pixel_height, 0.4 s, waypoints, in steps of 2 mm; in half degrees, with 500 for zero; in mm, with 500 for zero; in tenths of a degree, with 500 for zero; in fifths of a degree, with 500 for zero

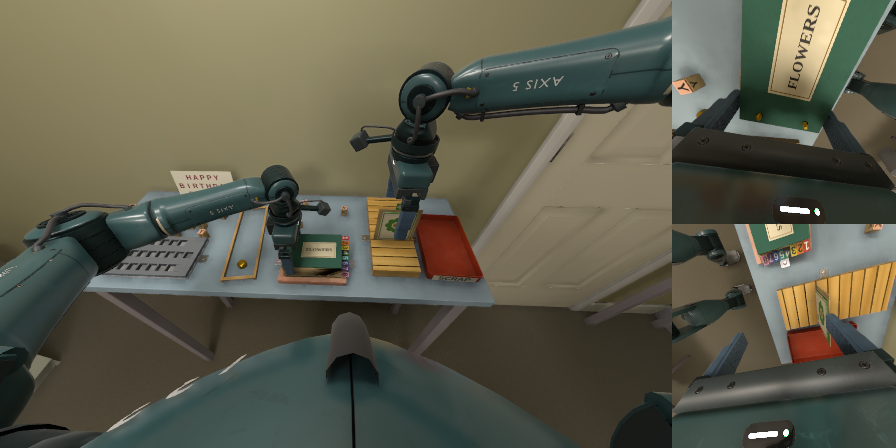R 118 300 328, -1 100 -1, 4 1 100, 110. L -110 468 357, 0 100 0, -2 0 -100, 110. Base. Head 3 46. Camera 1370, 0 72 70, 100 0 0

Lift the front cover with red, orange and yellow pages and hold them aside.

R395210535500499501500 L293250451500500501483 E499500
